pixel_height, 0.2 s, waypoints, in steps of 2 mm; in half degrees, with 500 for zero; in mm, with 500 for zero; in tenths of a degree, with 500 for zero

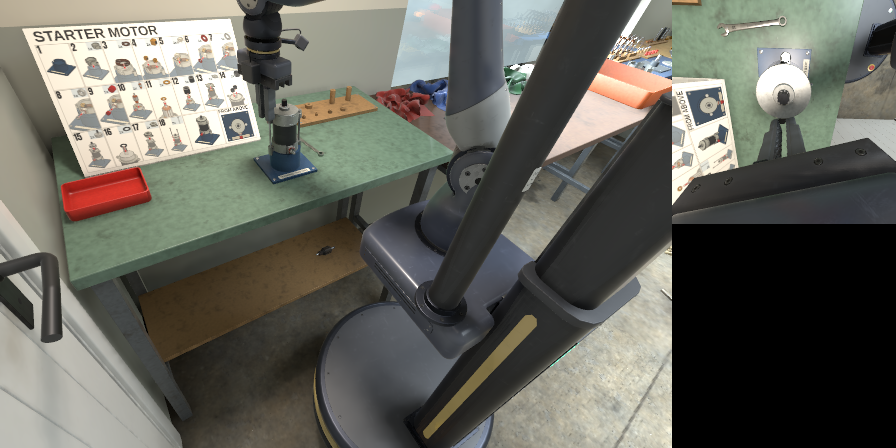R -122 349 708, 0 100 0, 78 0 -62, 10. Base. Camera 1353, 6 69 72, 100 -9 0

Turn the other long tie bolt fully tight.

R266112502500511499497
